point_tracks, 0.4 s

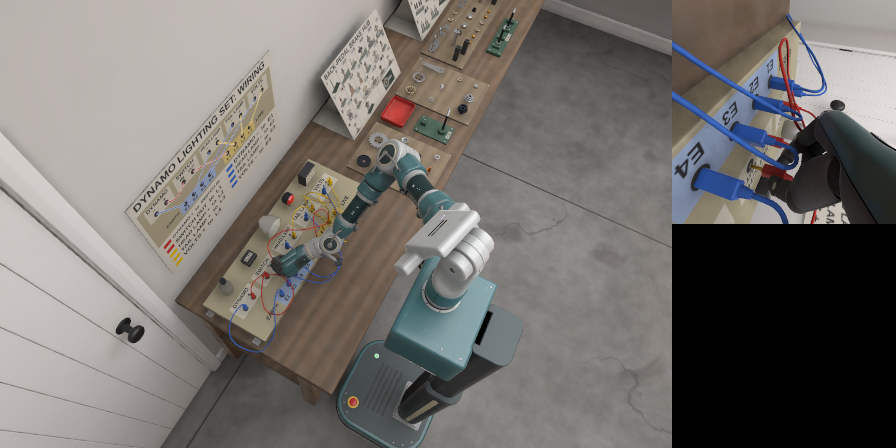R -198 127 1554, -75 -7 65, -44 79 -42, 2, tips 16 35 124, 16 57 125, 7 45 64, -10 42 57, -22 41 52. Base. Camera 1482, 2 -46 -89
0: (300.3, 266.8, 1.476)
1: (276.1, 259.1, 1.559)
2: (272.8, 264.6, 1.550)
3: (0.016, 0.035, 0.124)
4: (0.016, 0.057, 0.125)
5: (0.007, 0.045, 0.064)
6: (-0.010, 0.042, 0.057)
7: (-0.022, 0.041, 0.052)
base: (0.000, 0.000, 0.000)

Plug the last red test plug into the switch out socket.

0: (300.4, 267.2, 1.480)
1: (276.2, 259.7, 1.563)
2: (273.1, 264.9, 1.554)
3: (0.017, 0.041, 0.122)
4: (0.017, 0.051, 0.123)
5: (0.007, 0.045, 0.063)
6: (-0.010, 0.043, 0.056)
7: (-0.021, 0.041, 0.052)
